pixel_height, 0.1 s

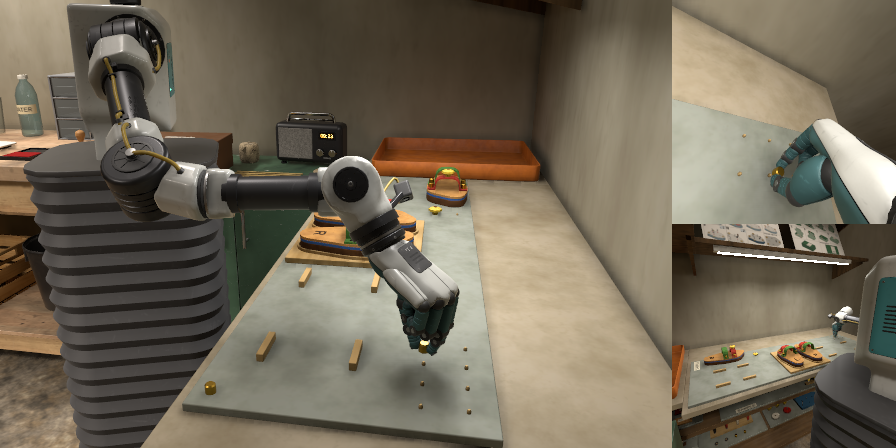R 112 383 632, 0 100 0, 81 0 -58, 1, tips 15 35 124, 16 57 126, 6 44 65, -9 41 58, -21 40 52. Base. Camera 429, 0 33 94, 100 1 0

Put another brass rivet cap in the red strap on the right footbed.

R423333049500497500499t502514495i503485494m500500499r499501499l500500500 B500500500
